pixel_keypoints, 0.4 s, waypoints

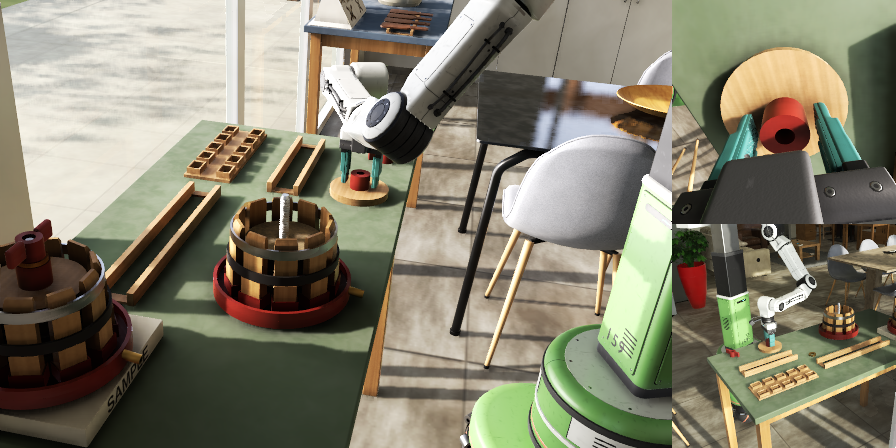R 54 -101 1603, -7 88 46, -96 -18 21, 58. Base. Camera 692, 7 -88 -47

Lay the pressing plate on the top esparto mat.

R528355500531433503515429497 B500500500
